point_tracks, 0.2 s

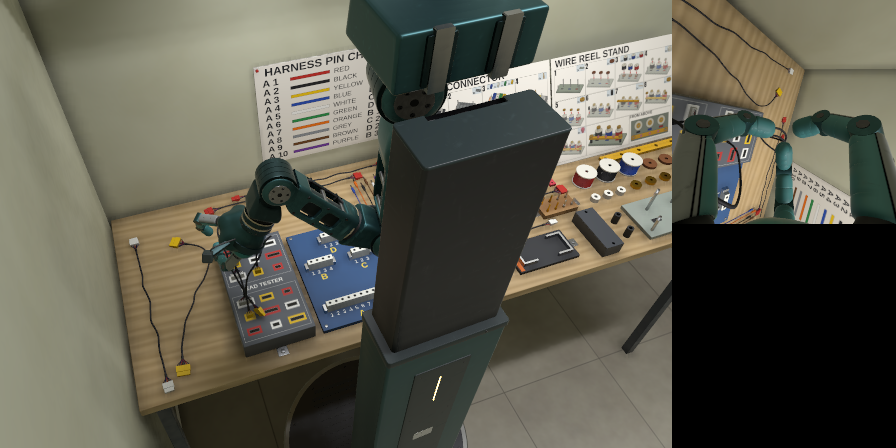R -241 26 1170, -63 11 77, -7 -99 9, 22, tips 0 -19 136, 16 9 137, -17 10 136. Base. Camera 1924, 2 -67 -75
0: (244.4, 229.6, 1.077)
1: (214.1, 246.5, 1.168)
2: (212.9, 225.6, 1.171)
3: (0.000, -0.019, 0.136)
4: (0.016, 0.009, 0.137)
5: (-0.017, 0.010, 0.136)
base: (0.000, 0.000, 0.000)

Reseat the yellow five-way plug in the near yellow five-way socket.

0: (243.9, 236.3, 1.062)
1: (220.8, 255.5, 1.159)
2: (223.1, 234.8, 1.169)
4: (0.017, 0.009, 0.136)
